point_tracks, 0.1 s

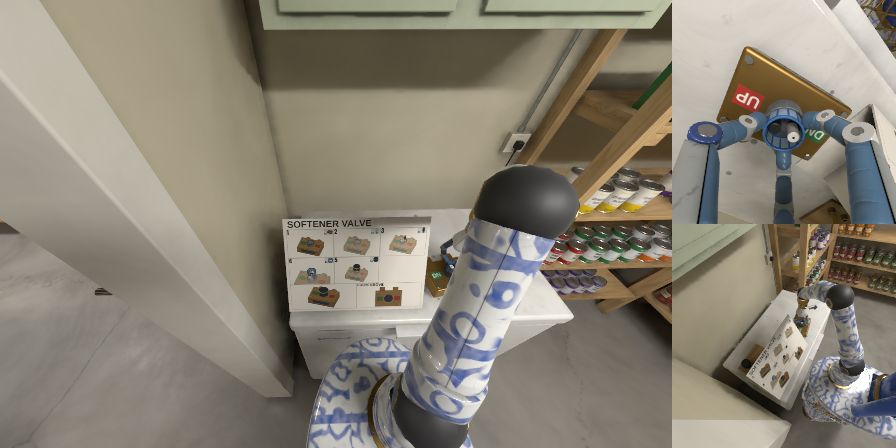R 386 133 726, -1 71 70, -98 15 -16, 43, tips 0 -30 146, 26 15 146, -25 14 146. Base. Camera 703, 0 -70 -71
0: (470.3, 239.3, 0.642)
1: (463.0, 262.3, 0.731)
2: (445.7, 265.7, 0.721)
3: (0.000, -0.030, 0.146)
4: (0.026, 0.015, 0.146)
5: (-0.025, 0.014, 0.146)
base: (0.000, 0.000, 0.000)

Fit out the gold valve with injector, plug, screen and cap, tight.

0: (470.5, 238.9, 0.641)
1: (463.7, 261.9, 0.730)
2: (445.4, 265.5, 0.720)
3: (0.000, -0.031, 0.146)
4: (0.028, 0.016, 0.146)
5: (-0.027, 0.015, 0.146)
